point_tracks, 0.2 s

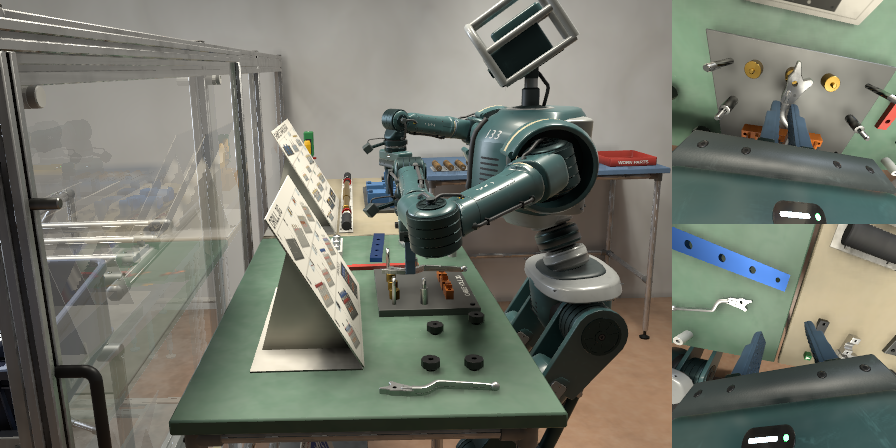R 175 -95 1856, 3 97 25, -45 -21 87, 56. L 161 93 1373, 4 97 23, 8 -24 97, 12. Base. Camera 493, -4 -97 -24
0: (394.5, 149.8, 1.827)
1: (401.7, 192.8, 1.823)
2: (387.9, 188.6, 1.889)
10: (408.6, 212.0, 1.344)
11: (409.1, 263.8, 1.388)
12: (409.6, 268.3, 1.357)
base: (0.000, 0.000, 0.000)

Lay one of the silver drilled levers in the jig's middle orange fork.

0: (394.5, 149.8, 1.827)
1: (401.8, 192.8, 1.823)
2: (387.9, 188.6, 1.889)
10: (408.7, 214.4, 1.345)
11: (409.2, 266.8, 1.384)
12: (409.5, 269.7, 1.364)
